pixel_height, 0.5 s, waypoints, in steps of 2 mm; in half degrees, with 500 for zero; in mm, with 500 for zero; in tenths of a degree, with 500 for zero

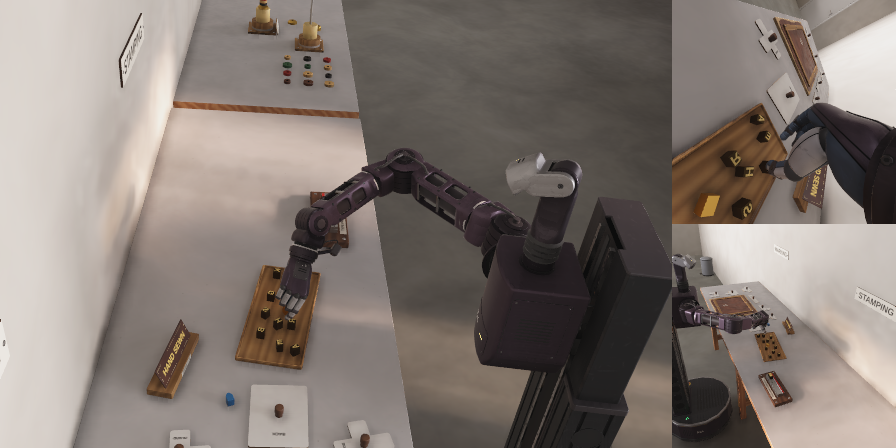R -5 1116 1218, -34 94 -4, 8 -1 -100, 20, tips 13 16 104, 13 62 105, 5 36 62, -8 34 56, -18 33 50. Base. Camera 1983, 5 58 81, 100 -9 0

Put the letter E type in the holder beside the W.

R280334415499479500501t500500500i500500500m500500500r500500500l500500500 B500500500
